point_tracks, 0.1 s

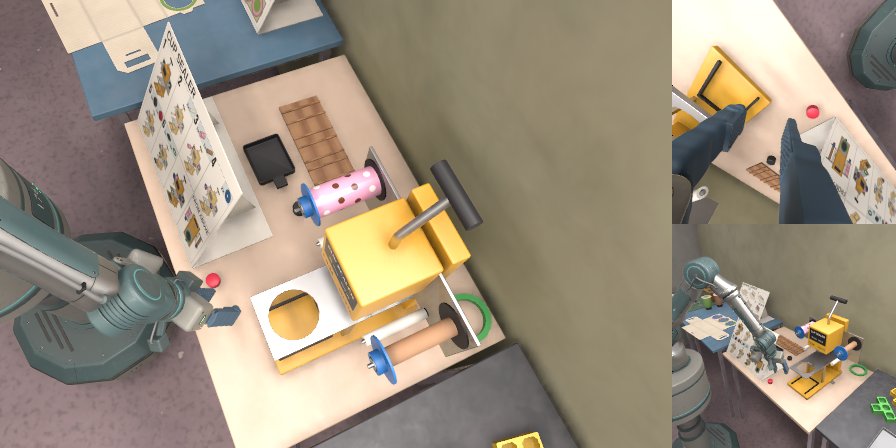R -238 140 847, 18 15 97, -82 -52 23, 47. Base. Camera 1763, 7 -37 -93
0: (174.8, 298.1, 0.730)
1: (222.1, 307.4, 0.839)
2: (195.0, 287.5, 0.855)
base: (0.000, 0.000, 0.000)

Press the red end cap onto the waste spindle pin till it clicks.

0: (178.5, 276.0, 0.774)
1: (215.4, 293.3, 0.884)
2: (187.8, 276.1, 0.895)
